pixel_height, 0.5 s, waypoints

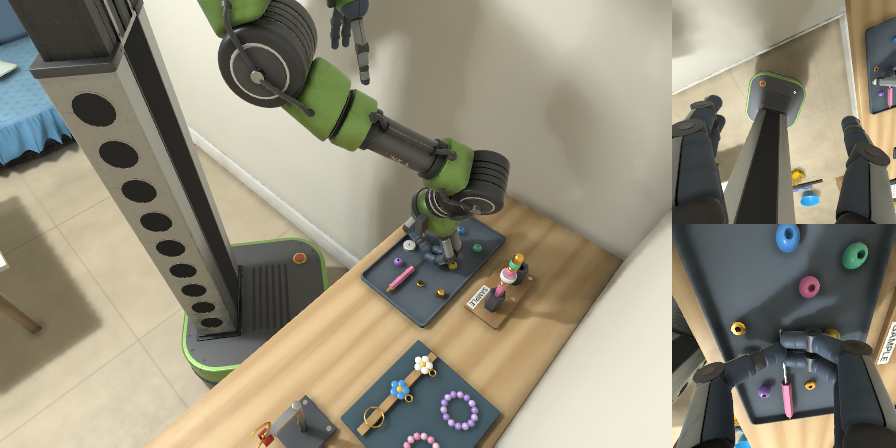R 165 663 472, 6 100 -6, 70 -9 -71, 0, tips 0 -6 128, 12 5 130, -12 5 130. L 20 414 765, 2 100 -1, 30 -2 -95, 126, tips 0 75 145, 12 -74 147, -12 -74 147. Base. Camera 669, -2 77 64, 100 3 0

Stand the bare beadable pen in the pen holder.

R459222081531512456500t500504498i500496498m500497498 L351057255 B500500500
